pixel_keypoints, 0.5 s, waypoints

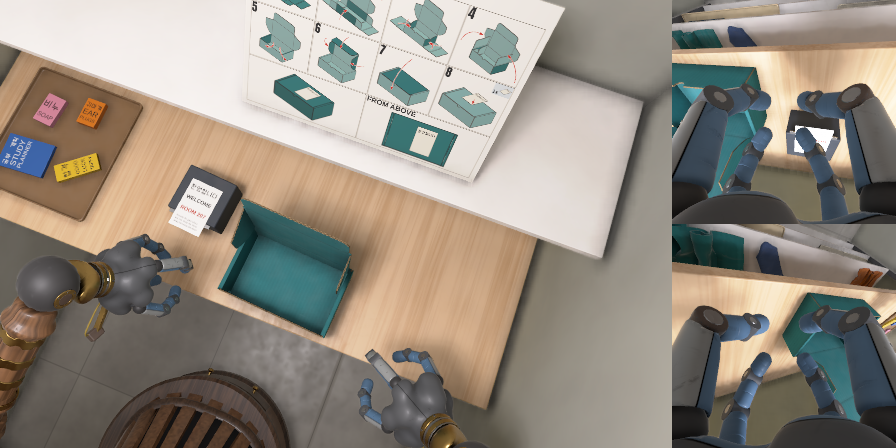R 94 287 953, -36 -23 90, -54 -74 -41, 55, tips 0 -37 179, 38 0 178, 0 38 178, -37 0 179. L -339 101 994, 30 5 95, -89 36 26, 50, tips 0 35 179, 34 0 179, 0 -35 179, -35 0 179. Base. Camera 1134, 0 -22 -97

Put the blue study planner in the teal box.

R574766500555735501533696499i500500500m500500500r500500500 L289574504318578502344561504t500499500i500501500m499500500r500500501 B526554500
